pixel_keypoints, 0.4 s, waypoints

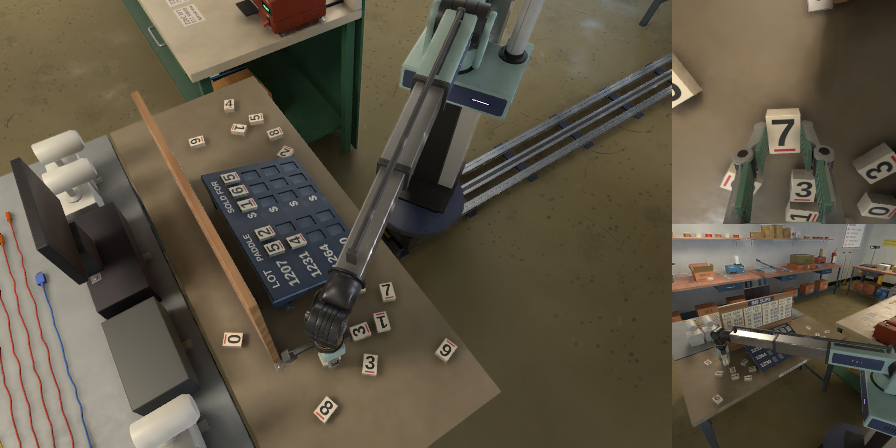R -16 315 1066, 1 52 85, -43 -77 48, 33. Base. Camera 1100, 0 -53 -85

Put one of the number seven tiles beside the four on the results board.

R479566470479608476475598462 B500500500
